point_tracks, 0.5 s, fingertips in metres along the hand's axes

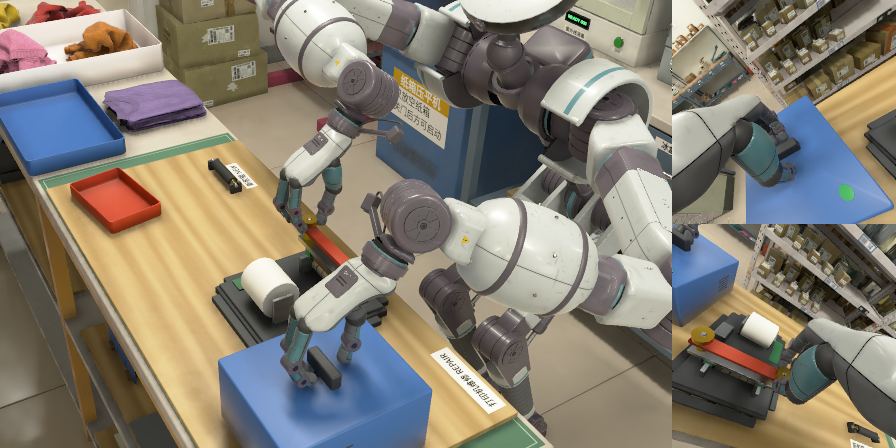R -47 -11 1466, -4 81 58, -89 24 -39, 16, tips 25 39 153, 30 78 155, 5 72 154. L -16 191 1150, -4 82 57, 85 -27 45, 44, tips 21 -26 153, 29 -90 154, 6 -90 154. Base. Camera 1815, 3 -82 -57
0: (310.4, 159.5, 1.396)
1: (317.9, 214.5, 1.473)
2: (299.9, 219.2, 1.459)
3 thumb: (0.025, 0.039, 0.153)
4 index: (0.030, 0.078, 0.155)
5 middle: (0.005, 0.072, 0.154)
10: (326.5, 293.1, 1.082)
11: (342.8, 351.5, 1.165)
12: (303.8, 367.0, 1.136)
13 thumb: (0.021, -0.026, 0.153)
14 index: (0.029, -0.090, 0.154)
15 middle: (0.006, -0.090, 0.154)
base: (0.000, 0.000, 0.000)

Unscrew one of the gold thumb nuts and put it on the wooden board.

0: (310.4, 159.3, 1.397)
1: (312.7, 214.9, 1.472)
2: (305.5, 219.7, 1.459)
3 thumb: (0.027, 0.082, 0.133)
4 index: (0.029, 0.044, 0.140)
5 middle: (0.007, 0.061, 0.148)
10: (326.5, 293.4, 1.082)
11: (342.8, 351.7, 1.164)
12: (303.7, 367.3, 1.136)
14 index: (0.029, -0.091, 0.154)
15 middle: (0.006, -0.091, 0.154)
